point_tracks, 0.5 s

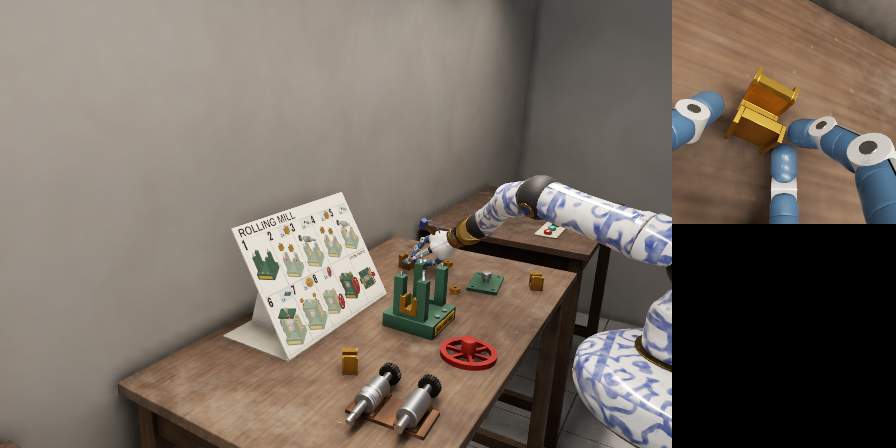R 246 103 1668, -60 40 70, 69 -20 70, 34, tips 0 -51 147, 10 6 147, -10 6 147. Base. Camera 1402, 1 -96 -28
0: (444.6, 242.2, 1.584)
1: (410.4, 259.0, 1.649)
2: (420.7, 254.8, 1.686)
3: (0.000, -0.051, 0.147)
4: (0.010, 0.006, 0.147)
5: (-0.010, 0.006, 0.147)
base: (0.000, 0.000, 0.000)

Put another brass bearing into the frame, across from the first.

0: (444.6, 242.7, 1.583)
1: (412.9, 258.5, 1.657)
2: (418.4, 256.2, 1.677)
3: (0.000, -0.042, 0.147)
4: (0.005, 0.003, 0.147)
5: (-0.004, 0.002, 0.147)
